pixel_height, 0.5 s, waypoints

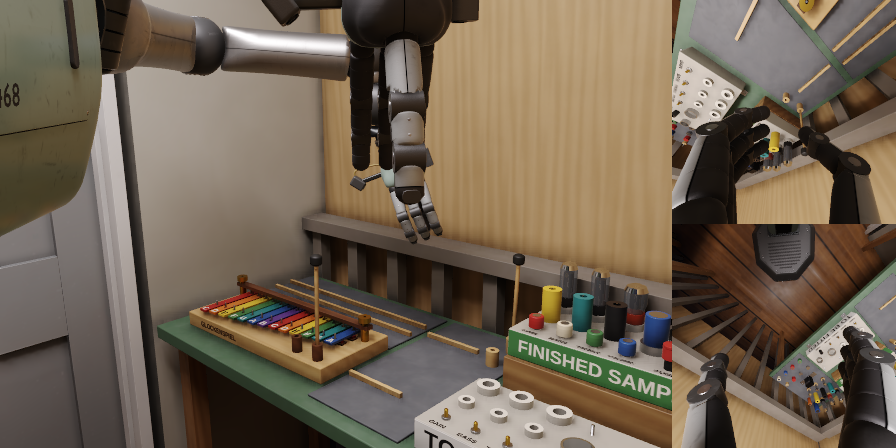R 44 64 457, 0 100 0, -1 0 100, 126, tips 0 -75 145, 23 74 147, 0 74 147, -23 74 147. L 151 265 1057, 34 94 -6, 16 1 99, 33, tips 0 26 145, 23 -25 147, 0 -24 147, -23 -25 146. Base. Camera 531, -1 24 97, 100 3 0

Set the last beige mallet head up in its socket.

R396162466500500500500 L520229248501501499500t500500500i500500500m500500500r500501500 B500500500
